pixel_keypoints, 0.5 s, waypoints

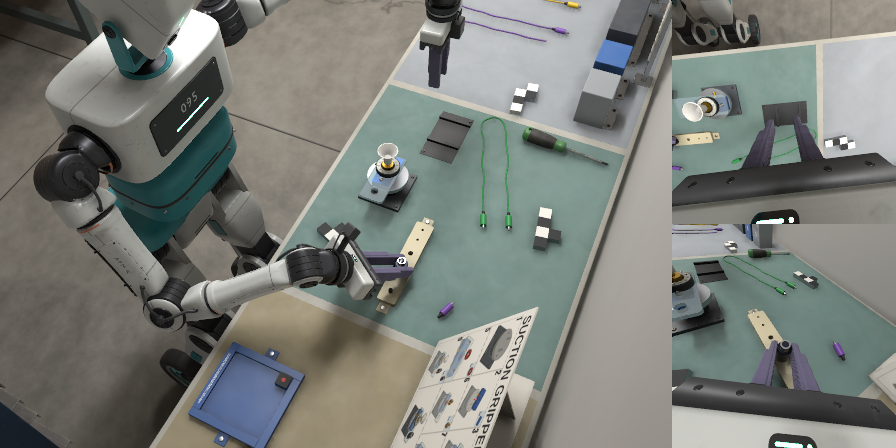R 136 86 1410, 74 3 67, 45 71 -54, 24. L 224 -327 1505, 7 57 82, 41 -76 50, 35. Base. Camera 1243, -6 -57 -82

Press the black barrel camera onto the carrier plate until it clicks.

R523551485562545481567556491 L603212500 B500500500
